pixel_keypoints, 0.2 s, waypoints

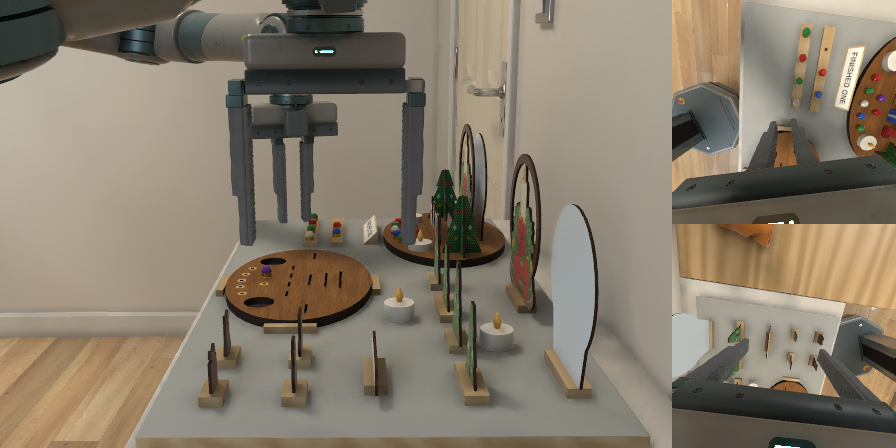R -7 4 665, 1 97 24, -100 0 3, 128. L -63 -16 1161, 1 97 24, 97 -7 23, 24. Camera 343, -2 -97 -24

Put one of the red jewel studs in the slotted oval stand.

R489299500 L467360563482469562455472562
